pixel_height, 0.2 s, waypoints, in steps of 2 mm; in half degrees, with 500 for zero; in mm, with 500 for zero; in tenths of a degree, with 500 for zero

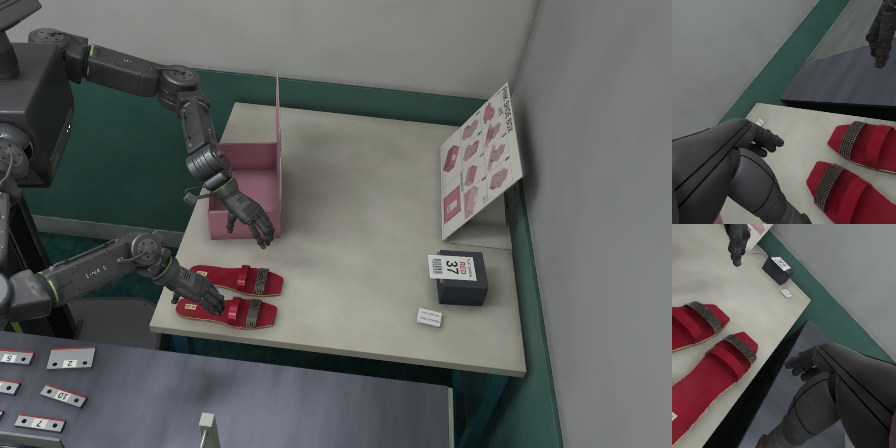R -240 1112 839, 0 100 0, 100 0 -7, 81, tips 13 -12 103, 18 91 103, 4 91 104, -10 92 102, -23 88 85. L -150 1093 1023, 9 99 -5, -86 11 51, 81, tips 13 12 102, 17 -89 104, 3 -91 105, -11 -92 101, -24 -89 85. Base. Camera 2045, 4 71 70, 100 -6 0

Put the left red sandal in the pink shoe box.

R197301467t500500500i500500500m500501500r500500500l500501499 L247242467501489503500t500500500i500498499m500499500r500500500l500500500 B500500500
